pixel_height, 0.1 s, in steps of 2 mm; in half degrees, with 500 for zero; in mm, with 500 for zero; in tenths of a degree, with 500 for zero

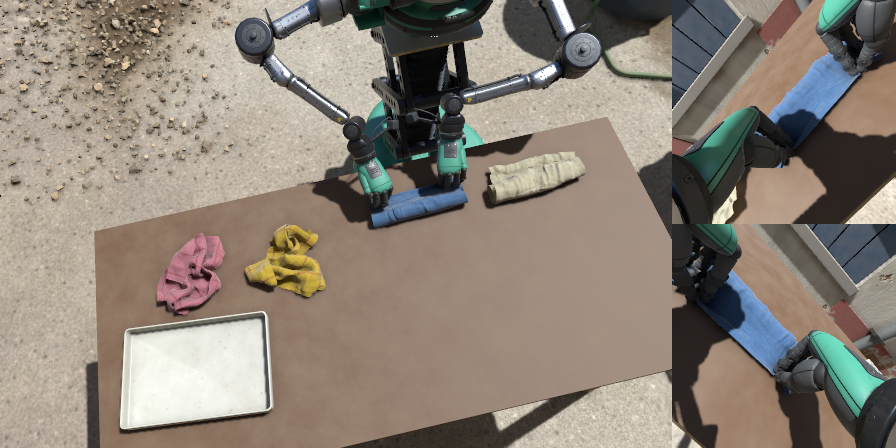R 33 1337 687, 4 98 -17, 45 -17 -88, 0, tips 14 41 125, 23 49 125, 5 50 126, -13 47 121, -28 49 109. L 201 1337 732, 4 99 -16, 6 16 99, 0, tips 15 -40 125, 22 -52 126, 6 -49 126, -13 -47 122, -27 -49 109. Base. Camera 2154, -6 91 42, 100 7 0

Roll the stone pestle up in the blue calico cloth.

R381199408502500500500t502511494i498500499m499502498r499509501l499507501 L442182408502500500501t501488493i499504497m498497498r500491500l498493501 B500500500
